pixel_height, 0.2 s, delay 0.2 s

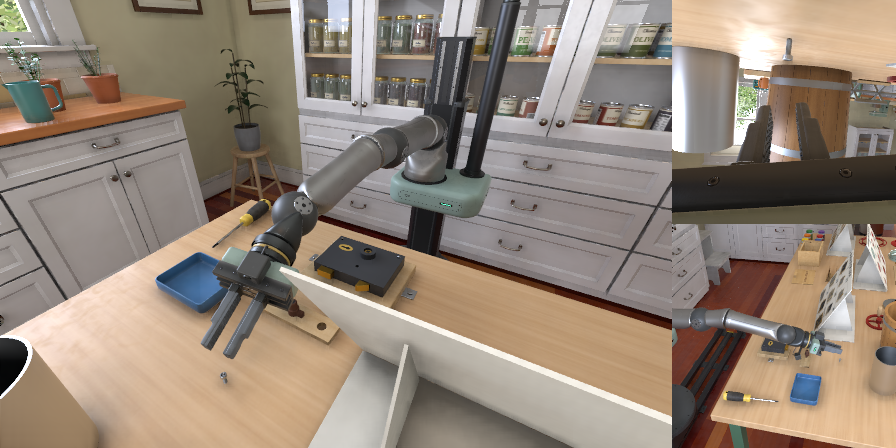R -148 329 255, -34 33 -88, 94 18 -30, 21. Base. Camera 397, -1 52 85, 100 1 0

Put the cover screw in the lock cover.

R220355048487509484500 B500500500
